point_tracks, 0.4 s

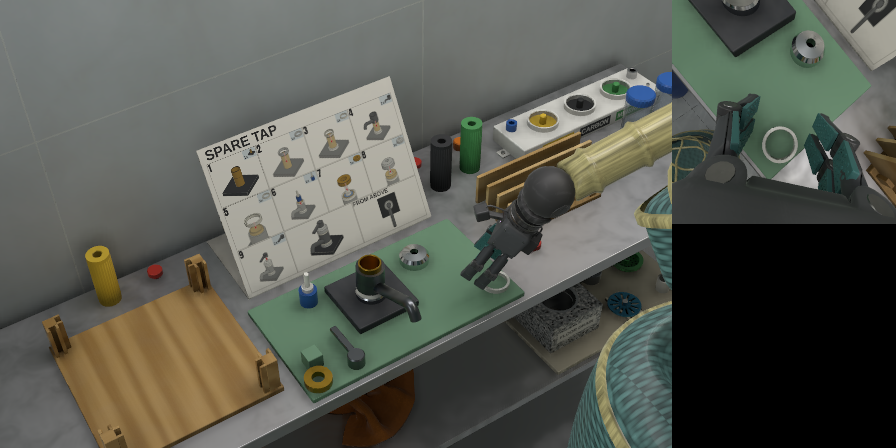R 273 72 1863, -38 54 75, 40 -63 66, 70. Camera 1390, -5 -74 -67
0: (514.5, 226.5, 1.773)
1: (473.9, 277.7, 1.833)
2: (488.8, 245.7, 1.893)

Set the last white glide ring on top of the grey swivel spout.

0: (520.5, 228.5, 1.775)
1: (479.7, 278.1, 1.839)
2: (497.2, 246.7, 1.896)
